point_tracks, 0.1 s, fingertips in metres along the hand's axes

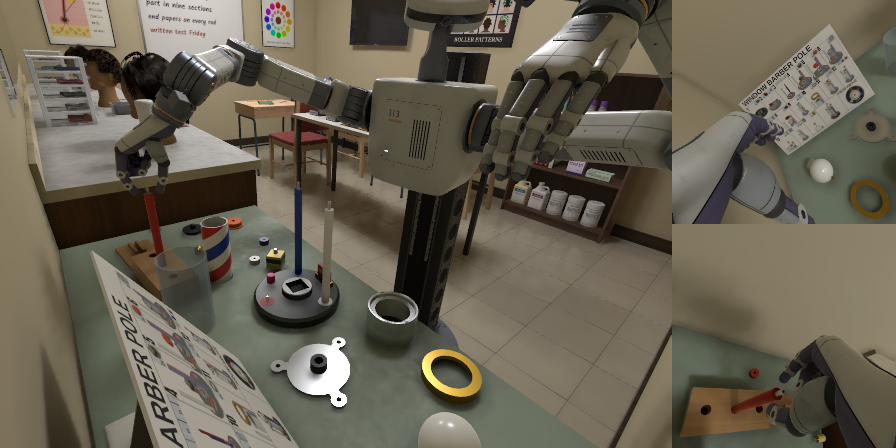R -366 -71 670, -4 90 44, -94 11 -31, 16, tips 15 25 125, 15 69 125, 6 44 74, -10 40 66, -22 39 60. L 202 -73 372, -5 90 44, 80 -23 56, 96, tips 15 12 123, 21 -106 124, 4 -106 125, -13 -107 122, -28 -104 102. Base. Camera 470, 5 -90 -44
0: (132.9, 122.9, 0.618)
1: (156.1, 185.7, 0.676)
2: (135.6, 187.1, 0.665)
3 thumb: (0.015, 0.025, 0.125)
4 index: (0.015, 0.069, 0.125)
5 middle: (0.006, 0.044, 0.074)
6 ring: (-0.010, 0.040, 0.066)
7 little: (-0.022, 0.039, 0.060)
10: (559.8, 27.5, 0.320)
11: (547.2, 149.3, 0.405)
12: (493.7, 162.1, 0.340)
13 thumb: (0.015, 0.012, 0.123)
14 index: (0.021, -0.106, 0.124)
15 middle: (0.004, -0.106, 0.125)
16 ring: (-0.013, -0.107, 0.122)
17 little: (-0.028, -0.104, 0.102)
base: (0.000, 0.000, 0.000)

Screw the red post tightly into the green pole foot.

0: (134.7, 131.4, 0.624)
1: (157.5, 192.9, 0.682)
2: (137.1, 194.3, 0.671)
3 thumb: (0.015, 0.025, 0.124)
4 index: (0.015, 0.068, 0.126)
5 middle: (0.006, 0.043, 0.074)
10: (559.9, 27.5, 0.320)
11: (547.3, 149.3, 0.405)
12: (493.9, 162.1, 0.340)
